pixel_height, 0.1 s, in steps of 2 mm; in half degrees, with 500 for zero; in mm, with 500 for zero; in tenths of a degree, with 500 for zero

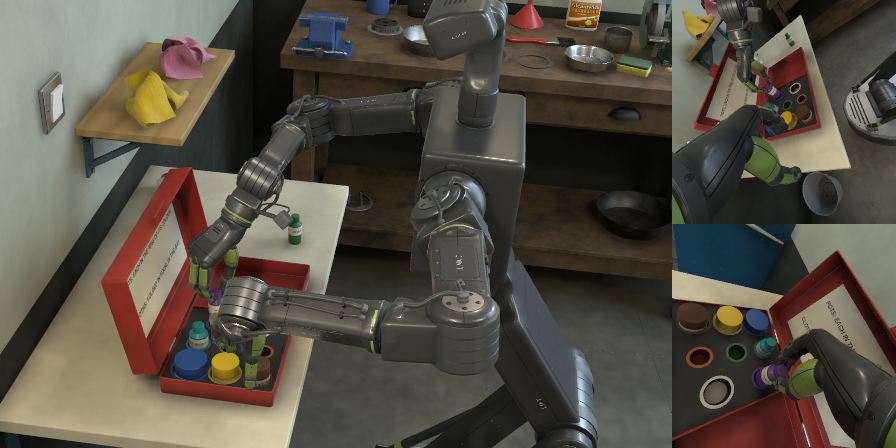R -172 1023 1376, -1 100 0, -77 0 -64, 12, tips 15 32 124, 23 60 125, 6 58 125, -10 43 56, -22 42 51. L -92 962 1109, -1 100 0, 18 0 -98, 63, tips 15 -8 125, 24 -85 126, 7 -86 126, -10 -40 66, -22 -39 60. Base. Camera 1965, 3 53 85, 100 -5 0

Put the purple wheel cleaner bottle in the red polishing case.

R214292470500500500488t500513496i499494498m500492497r500500500l500500500 L246363502500500500501t500500500m500500500r500500500l500500500 B500500500
